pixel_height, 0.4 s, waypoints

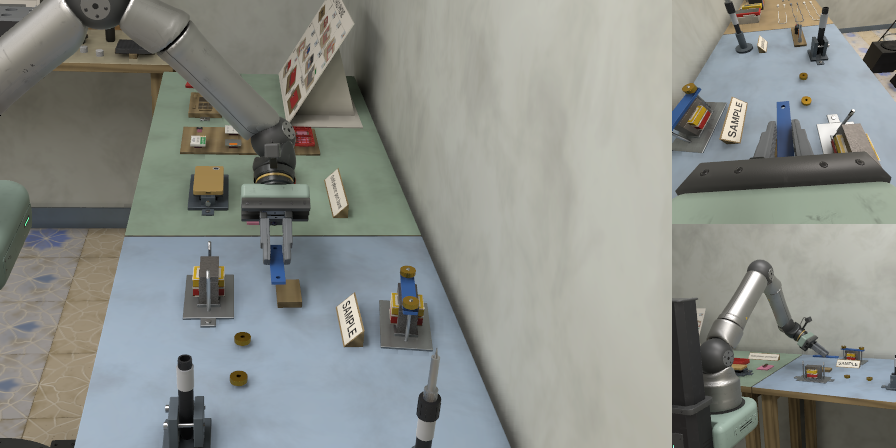R -56 658 1152, 9 57 -82, -99 0 -12, 21. Base. Camera 746, 3 46 89, 100 -6 0

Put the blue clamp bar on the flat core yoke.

R224237112500500500479 B500500500
